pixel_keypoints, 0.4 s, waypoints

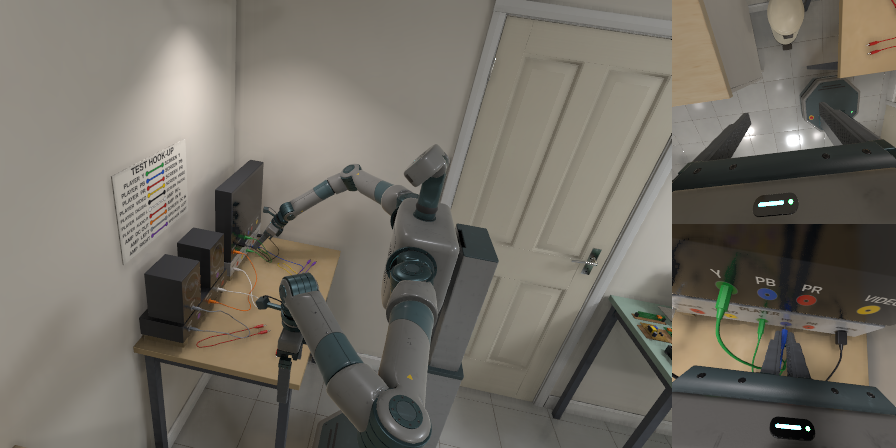R -387 104 1987, -65 63 43, 16 -44 88, 10. L -113 372 1003, -13 88 46, 16 -44 88, 128. Base. Camera 1918, 13 -88 -46

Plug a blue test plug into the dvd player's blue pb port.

R433506501417530504418528498 L457668500 B500500500
